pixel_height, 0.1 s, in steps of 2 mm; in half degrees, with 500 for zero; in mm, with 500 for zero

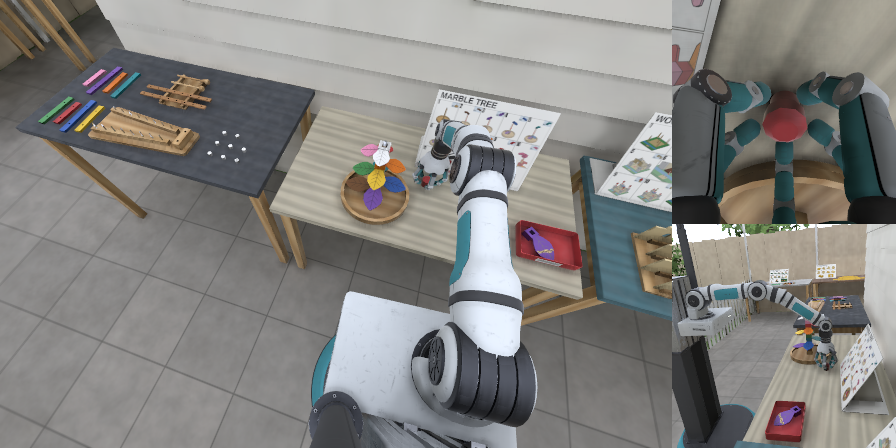R 365 897 692, 0 100 0, -68 0 -73, 46, tips 0 -32 146, 30 -10 146, 18 25 146, -18 25 146, -29 -10 146. Camera 1649, 0 88 48, 100 0 0

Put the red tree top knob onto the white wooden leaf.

R426179376500500500502t500500500i500500501m500500501r500500501l499500501
